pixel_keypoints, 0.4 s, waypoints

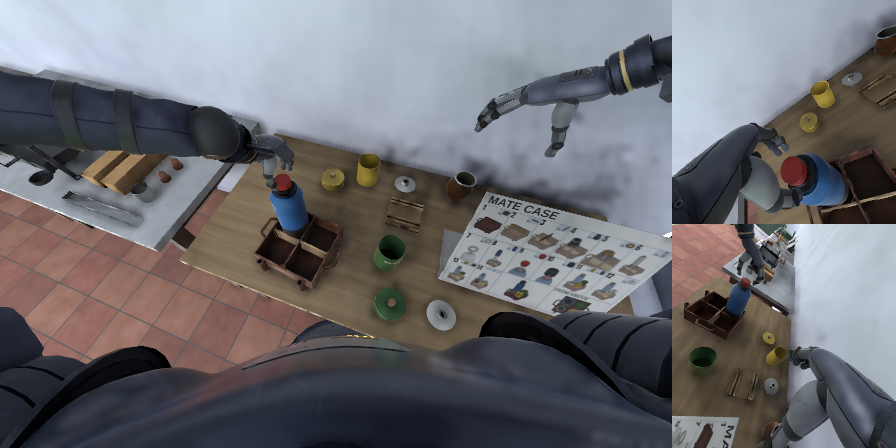R 353 -169 446, 0 50 87, -82 -50 29, 96, tips 15 -20 119, 22 113 120, 4 114 121, -12 115 117, -28 109 99. L -136 -118 548, 0 50 87, -29 83 -48, 54, tips 16 -12 124, 24 -81 125, 6 -81 125, -10 -40 66, -22 -39 60. Base. Head -5 60. Camera 705, 0 -50 -87

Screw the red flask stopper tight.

R728277503t500500500i500500500m500500500r500500500l499503497 L432367503451443507439414499t500499500i499499500m500500500l500500500 B500500501
